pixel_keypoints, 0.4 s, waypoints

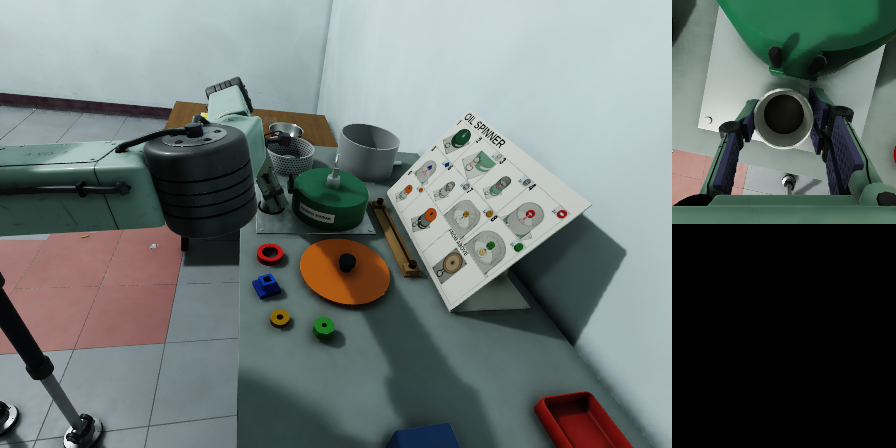R -148 -68 833, 21 67 72, 39 61 -69, 51. Base. Camera 505, 17 -79 -59

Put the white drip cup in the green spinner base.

R419396501432442508442473493
